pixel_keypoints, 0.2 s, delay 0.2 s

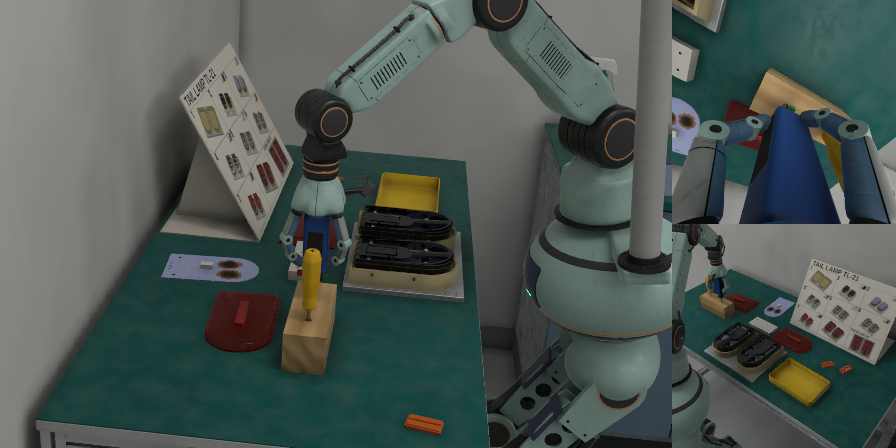R -35 56 1664, -6 92 40, -10 39 -92, 39, tips 0 -24 144, 26 14 145, -25 13 146. Base. Camera 871, 6 -91 -40

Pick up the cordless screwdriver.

R486392486484485483481500491t500528483i460478471m540480470 B500500500
